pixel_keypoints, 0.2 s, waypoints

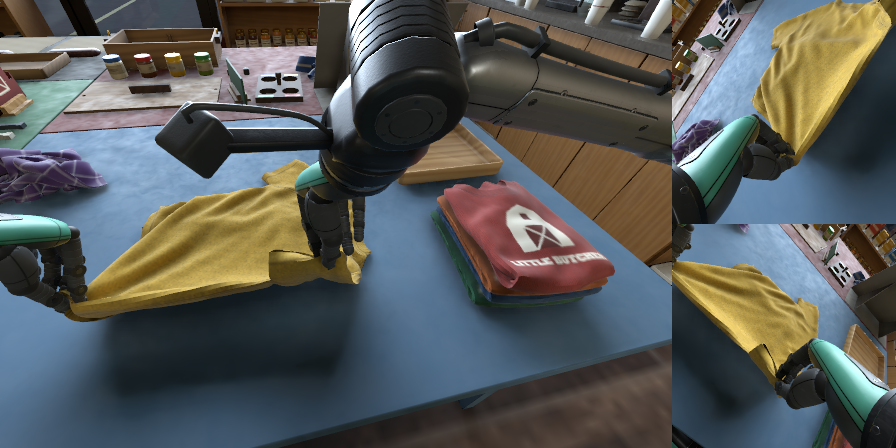R -11 35 322, 5 83 56, -37 -50 78, 0, tips 15 40 123, 21 53 125, 5 52 124, -12 48 122, -27 51 109. L -322 88 339, -7 84 54, -19 52 -83, 0, tips 15 -41 125, 23 -51 126, 3 -50 125, -13 -47 122, -28 -48 110. Base. Head -6 30. Camera 378, 3 -71 -71

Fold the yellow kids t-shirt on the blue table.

R482432487496586486489569487t502512495i499492496m500498499r500500500l500501500 L177499482217639476239616488t502481493i497512496m501505497r500500500l500499500 B500500500 E500499
